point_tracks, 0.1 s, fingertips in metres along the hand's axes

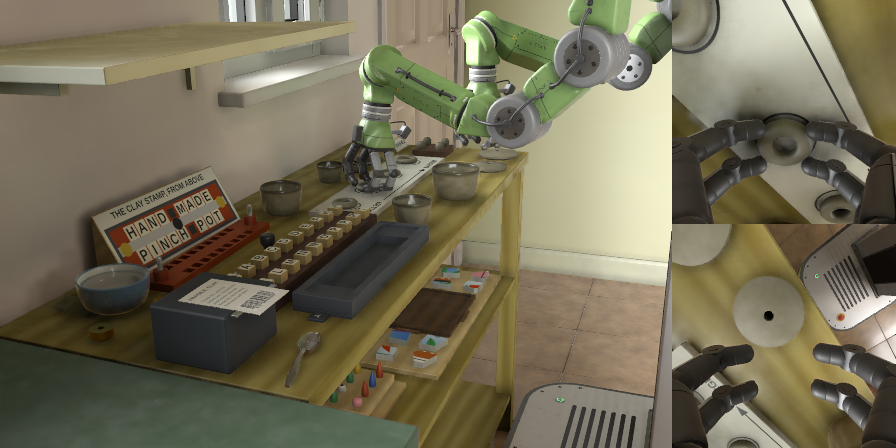R 327 -173 1764, 3 95 31, 52 25 -82, 48, tips 19 -32 131, 18 32 131, -18 32 131, -18 -32 131. L 66 -72 1638, -11 95 28, 51 29 -81, 33, tips 19 25 130, 18 -24 130, -18 -23 130, -18 24 131. Base. Camera 453, -3 -95 -31
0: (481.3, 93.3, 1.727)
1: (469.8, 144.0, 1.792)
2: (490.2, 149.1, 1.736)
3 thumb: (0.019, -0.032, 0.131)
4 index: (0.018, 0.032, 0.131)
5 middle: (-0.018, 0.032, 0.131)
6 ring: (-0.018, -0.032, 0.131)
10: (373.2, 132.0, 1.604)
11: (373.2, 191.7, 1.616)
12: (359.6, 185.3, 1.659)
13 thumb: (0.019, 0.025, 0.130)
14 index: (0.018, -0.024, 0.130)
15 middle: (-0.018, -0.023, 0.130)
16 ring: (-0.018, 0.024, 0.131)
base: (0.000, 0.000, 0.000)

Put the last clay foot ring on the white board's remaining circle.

0: (481.2, 93.3, 1.727)
1: (469.7, 144.0, 1.792)
2: (490.1, 149.1, 1.736)
4 index: (0.018, 0.033, 0.131)
6 ring: (-0.018, -0.032, 0.130)
10: (373.2, 132.2, 1.604)
11: (371.2, 191.0, 1.622)
12: (361.4, 186.4, 1.653)
13 thumb: (0.018, 0.021, 0.129)
14 index: (0.018, -0.017, 0.127)
15 middle: (-0.018, -0.016, 0.127)
16 ring: (-0.018, 0.016, 0.127)
